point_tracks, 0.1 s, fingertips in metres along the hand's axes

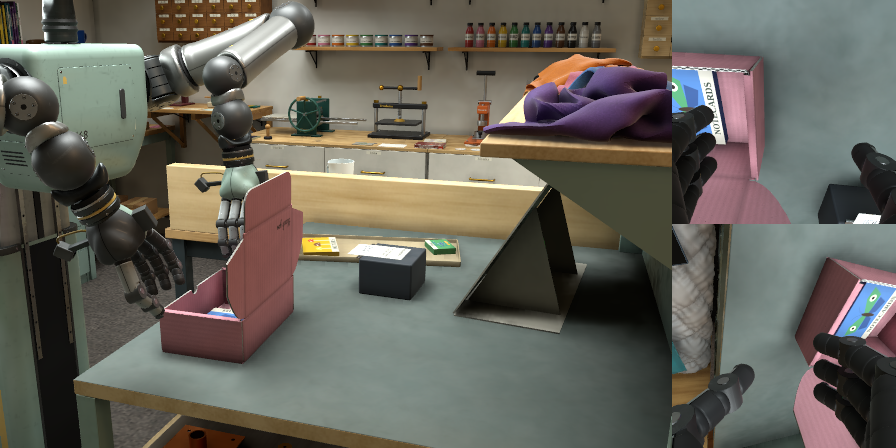R -256 101 993, 40 78 47, -5 -50 87, 47, tips 0 -33 145, 23 32 147, 0 32 146, -23 31 147. L -163 30 1325, 13 97 20, 33 -23 92, 110, tips 0 65 145, 23 -63 147, 0 -63 147, -23 -63 147. Base. Camera 1352, 0 -96 -26
0: (112.1, 227.9, 0.936)
1: (154.2, 306.5, 0.964)
2: (162.2, 279.3, 1.022)
3 thumb: (0.000, -0.033, 0.145)
4 index: (0.023, 0.032, 0.147)
5 middle: (0.000, 0.032, 0.146)
6 ring: (-0.023, 0.031, 0.147)
10: (240.7, 177.5, 1.302)
11: (264.7, 230.6, 1.385)
12: (235.0, 247.4, 1.266)
13 thumb: (0.000, 0.065, 0.145)
14 index: (0.023, -0.063, 0.147)
15 middle: (0.000, -0.063, 0.147)
16 ring: (-0.023, -0.063, 0.147)
base: (0.000, 0.000, 0.000)

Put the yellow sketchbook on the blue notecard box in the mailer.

0: (111.5, 228.2, 0.936)
1: (153.5, 306.9, 0.963)
2: (161.7, 279.4, 1.022)
4 index: (0.023, 0.032, 0.146)
10: (256.7, 172.3, 1.365)
11: (282.9, 224.1, 1.442)
12: (244.8, 238.5, 1.332)
15 middle: (0.000, -0.064, 0.147)
16 ring: (-0.023, -0.064, 0.147)
